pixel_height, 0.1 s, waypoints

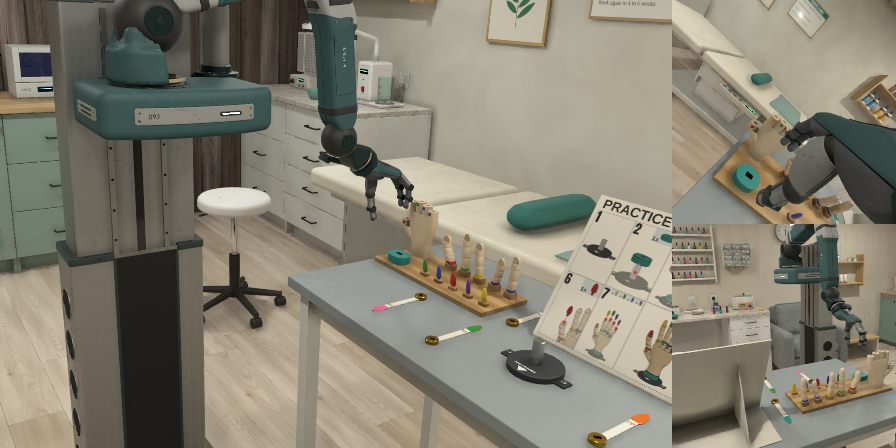R 141 436 1483, 19 97 13, 81 -23 54, 71, tips 15 4 125, 21 90 126, 4 90 125. Base. Camera 587, 1 31 95, 100 -5 0

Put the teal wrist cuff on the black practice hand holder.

R390222111490500515501t500499500m500500500
